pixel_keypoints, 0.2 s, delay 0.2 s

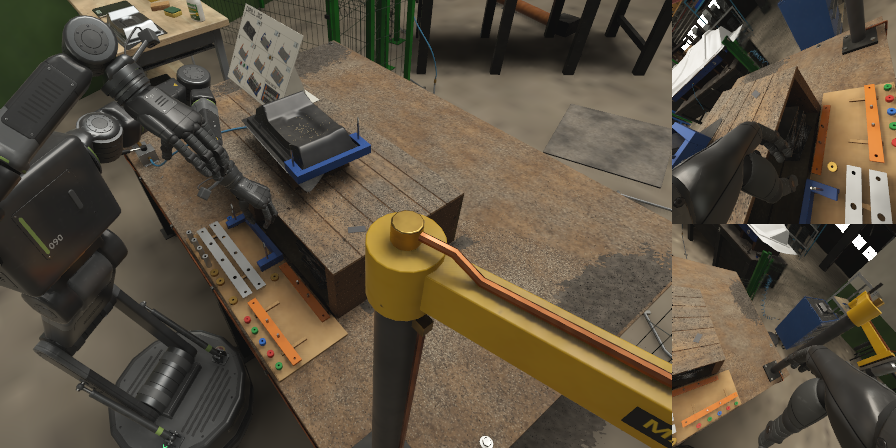R -246 -112 747, 5 69 72, 94 21 -26, 96, tips 15 -12 123, 21 106 124, 4 106 125, -13 107 122, -28 104 102. L -218 -8 1222, 3 69 72, -97 -14 18, 26, tips 15 -27 125, 24 -67 125, 6 -67 126, -10 -40 66, -21 -39 59. Base. Camera 1090, -5 -69 -73

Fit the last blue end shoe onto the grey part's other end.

R337311500 L403481563402524556420522562t500501500i500500500m500500500r500500499l500500499 B500500500
